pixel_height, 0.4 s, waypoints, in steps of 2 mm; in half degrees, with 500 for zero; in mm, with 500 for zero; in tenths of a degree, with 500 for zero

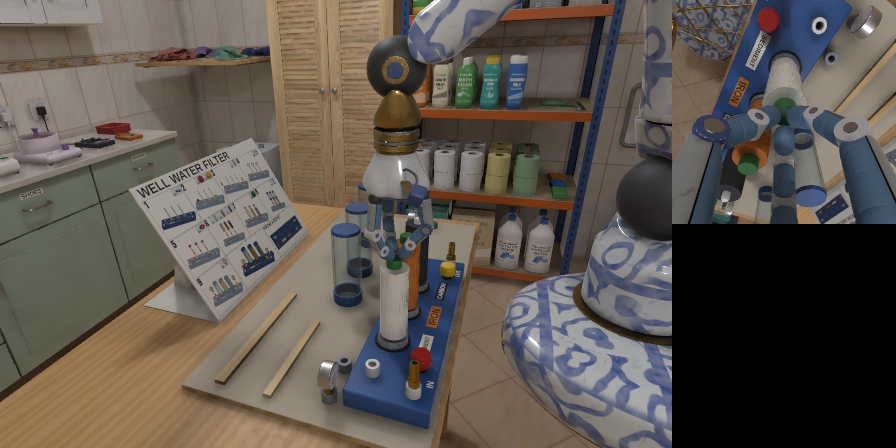R 75 293 553, 1 100 0, -93 1 37, 8, tips 0 -12 146, 10 6 146, -10 6 146. Base. Camera 1308, -2 41 91, 100 4 0

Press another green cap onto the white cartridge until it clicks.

R393256501501500500502t500500500i500500500m500500500 B500500500
